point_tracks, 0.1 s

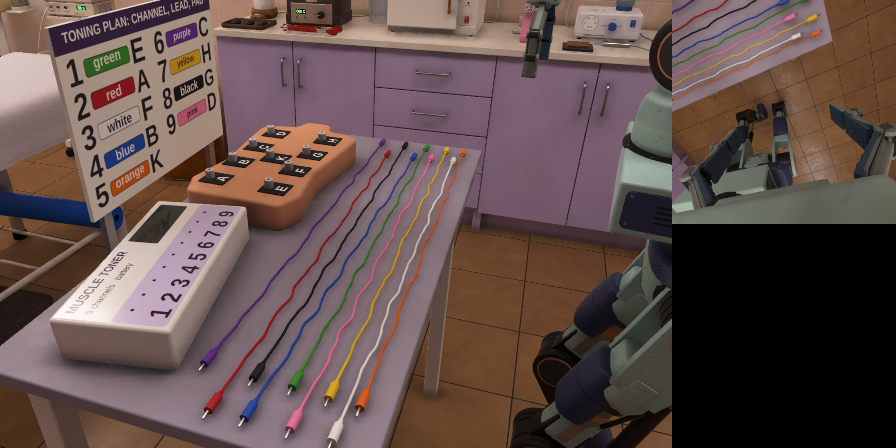R 385 -301 1113, 1 87 49, 44 -44 78, 138. Base. Camera 549, -1 -87 -49
0: (544.9, 1.0, 1.054)
1: (526.9, 76.9, 1.051)
2: (540.7, 57.9, 1.174)
base: (0.000, 0.000, 0.000)

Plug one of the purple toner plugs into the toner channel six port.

0: (541.0, 1.6, 1.049)
1: (525.0, 75.1, 1.061)
2: (536.7, 61.2, 1.152)
